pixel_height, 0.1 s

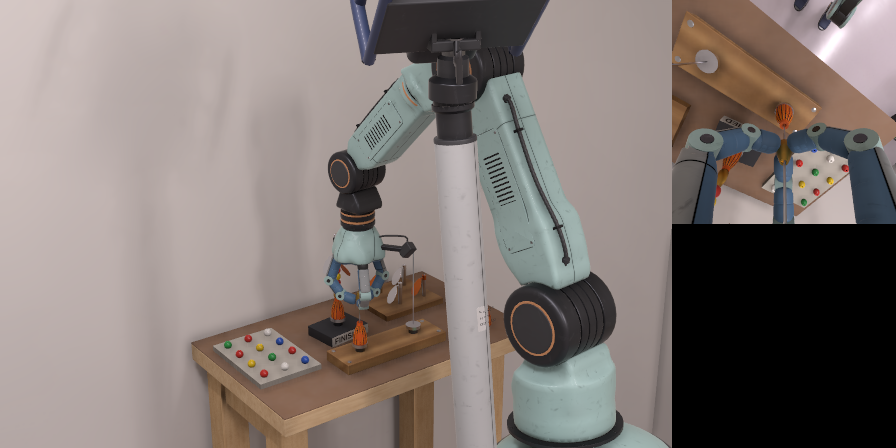R 22 827 1731, 0 100 0, -77 0 -64, 9, tips 0 -13 132, 11 6 132, -11 6 132. Base. Camera 937, -1 36 93, 100 2 0

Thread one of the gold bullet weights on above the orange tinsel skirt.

R359303111500500500491t500502499i498500499m502500500
